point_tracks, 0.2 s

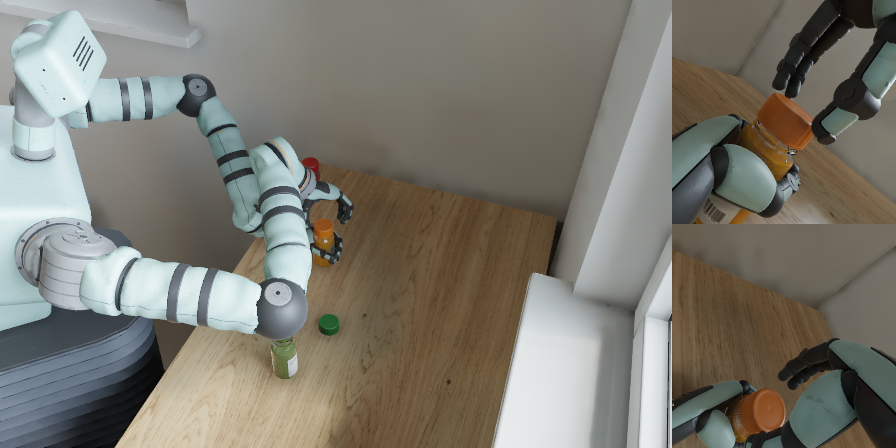R -23 -7 1321, -1 74 67, 93 -24 27, 57, tips 13 5 104, 17 73 105, 3 74 105. L -7 67 1336, 44 69 -57, -90 30 -33, 0, tips 14 -38 99, 18 -46 101, 5 -37 101. Camera 997, 0 -74 -67
0: (323.3, 170.9, 1.240)
1: (305.0, 224.1, 1.310)
2: (341.6, 214.9, 1.331)
3: (0.013, 0.005, 0.104)
4: (0.017, 0.073, 0.105)
5: (0.003, 0.074, 0.105)
10: (306.5, 215.6, 1.405)
11: (327.2, 258.6, 1.333)
12: (336.2, 255.4, 1.340)
13: (0.014, -0.038, 0.099)
14: (0.018, -0.046, 0.101)
15: (0.005, -0.037, 0.101)

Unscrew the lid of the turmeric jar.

0: (323.3, 169.4, 1.236)
1: (303.9, 218.9, 1.314)
2: (342.9, 217.1, 1.319)
10: (306.5, 216.4, 1.407)
11: (327.1, 259.3, 1.335)
12: (336.2, 256.1, 1.341)
13: (0.013, -0.062, 0.085)
14: (0.017, -0.035, 0.096)
15: (0.004, -0.031, 0.098)
